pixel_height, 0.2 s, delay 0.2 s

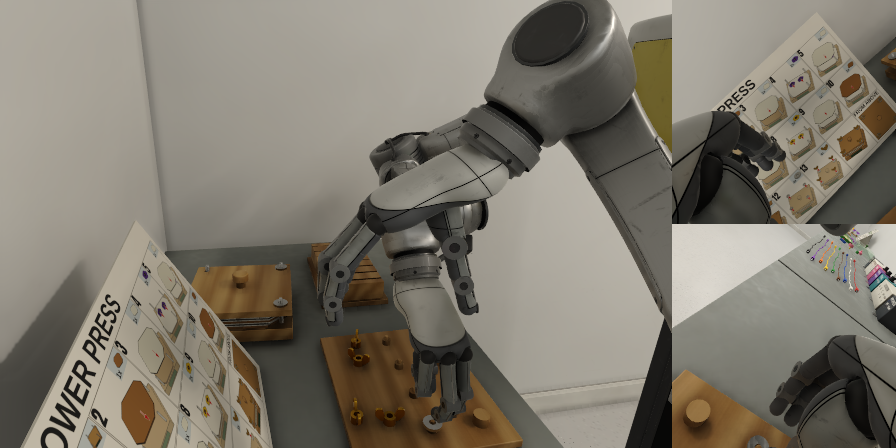R 134 383 444, 0 100 0, 18 0 -98, 27, tips 15 29 134, 25 73 135, 7 72 136, -11 43 71. L 63 197 355, 0 100 0, 100 0 5, 104, tips 9 10 133, 25 -112 135, 6 -113 135, -11 -113 131. Base. Camera 454, 1 33 94, 100 -2 0

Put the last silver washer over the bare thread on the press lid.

R436397065500500500501t500500500m500500500r500500500 L400297257 B500500500
